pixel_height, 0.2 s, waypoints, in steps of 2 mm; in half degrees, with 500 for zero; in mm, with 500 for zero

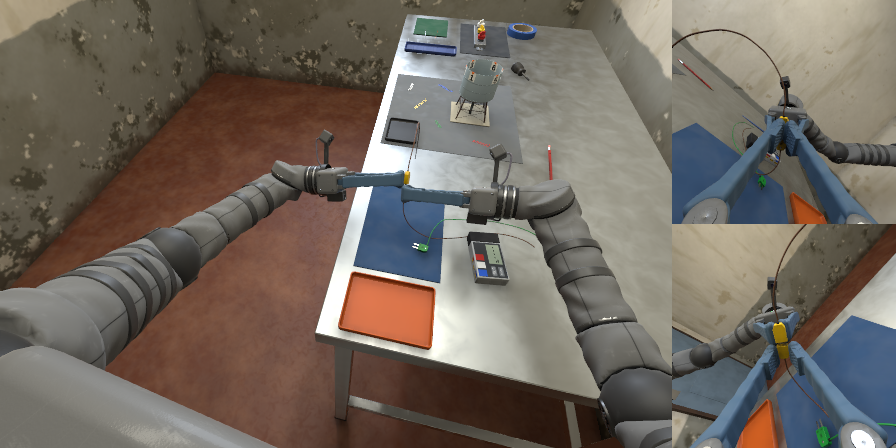R 150 509 512, -92 21 33, 39 61 69, 14. L 128 490 536, 96 -21 -21, -29 -56 -77, 0. Camera 1423, 0 76 65, 100 0 0

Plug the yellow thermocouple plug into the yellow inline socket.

R409193457501499500486 L397178466501500500501
